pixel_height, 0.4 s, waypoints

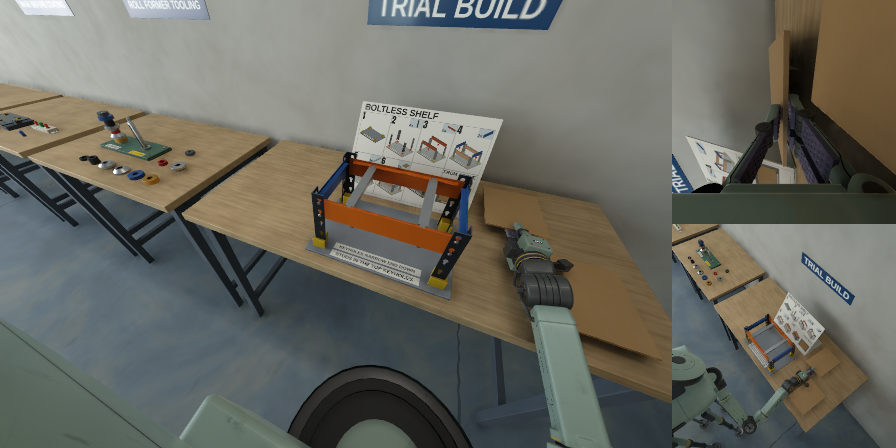R 525 470 451, 39 19 90, -8 98 -18, 8. Base. Head 23 45. Camera 501, 0 70 71, 100 0 0

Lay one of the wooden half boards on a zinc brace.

R552186179515504493492 B500500500 E499500
